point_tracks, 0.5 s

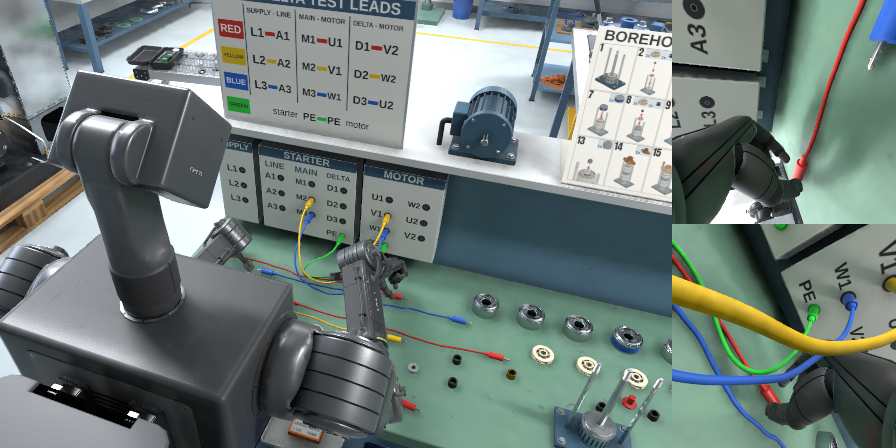R 134 155 1224, 38 79 48, 33 -60 73, 12, tips 13 22 105, 12 56 105, 5 37 62, -8 34 56, -18 33 50. L -297 59 1336, -61 45 65, -33 60 -73, 12, tips 12 -22 104, 13 -57 105, 5 -36 62, -8 -34 55, -18 -32 50. Base. Camera 889, 2 -79 -61
0: (374.5, 249.9, 1.166)
1: (390.4, 293.8, 1.212)
2: (393.8, 284.4, 1.235)
3: (0.013, 0.022, 0.105)
4: (0.012, 0.056, 0.105)
5: (0.005, 0.037, 0.062)
6: (-0.008, 0.034, 0.056)
7: (-0.018, 0.033, 0.050)
10: (242.3, 225.0, 1.258)
11: (215.8, 250.1, 1.324)
12: (221.9, 242.2, 1.347)
13: (0.012, -0.022, 0.104)
14: (0.013, -0.057, 0.105)
15: (0.005, -0.036, 0.062)
16: (-0.008, -0.034, 0.055)
17: (-0.018, -0.032, 0.050)
base: (0.000, 0.000, 0.000)

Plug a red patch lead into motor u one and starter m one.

0: (374.0, 254.5, 1.175)
1: (389.7, 297.9, 1.221)
2: (393.1, 288.6, 1.244)
3: (0.013, 0.024, 0.104)
10: (242.9, 229.2, 1.267)
11: (216.5, 254.0, 1.333)
12: (222.4, 246.3, 1.356)
13: (0.013, -0.023, 0.104)
14: (0.013, -0.055, 0.105)
15: (0.005, -0.036, 0.063)
